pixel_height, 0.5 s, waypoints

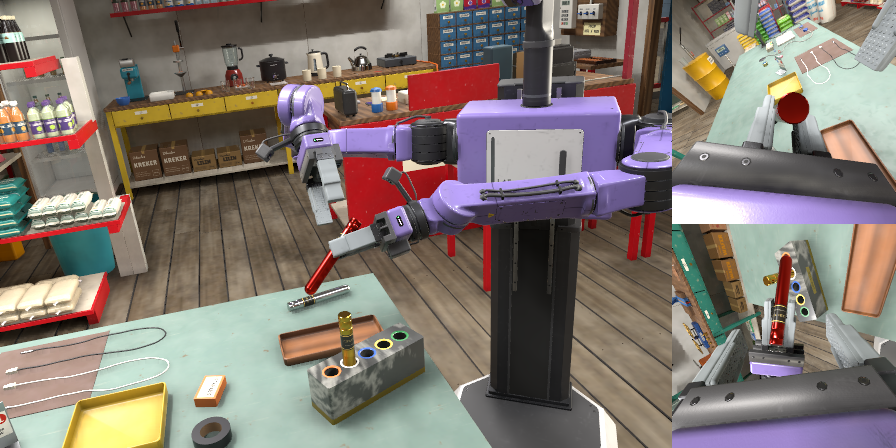R -45 325 898, 18 75 -64, -26 66 71, 94. L -35 382 842, -96 20 -19, -4 57 82, 24. Camera 609, -4 37 93, 99 10 0

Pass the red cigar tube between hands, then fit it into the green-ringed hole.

R314203286493485514500 L364254222532493468476
